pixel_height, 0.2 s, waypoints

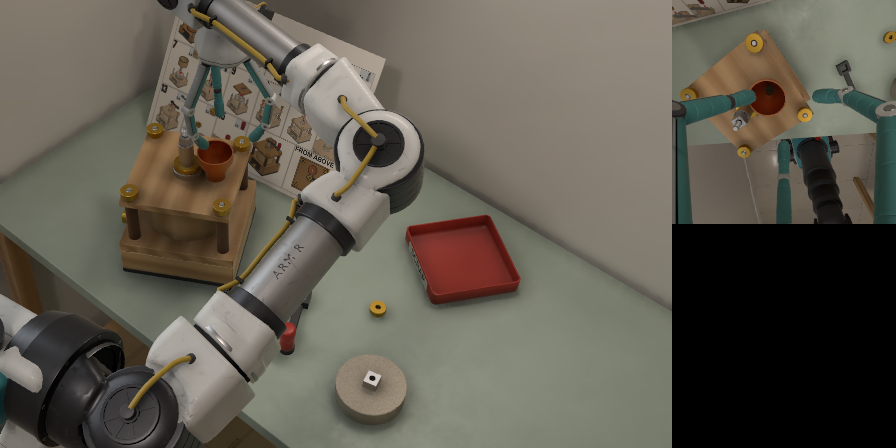R -101 986 1087, 0 100 -1, 29 -1 -96, 72, tips 0 -42 199, 37 21 200, -37 21 200. Camera 1272, 5 74 67, 100 -7 0

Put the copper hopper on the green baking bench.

R214133261500495500499t500500500i500500500m501500500
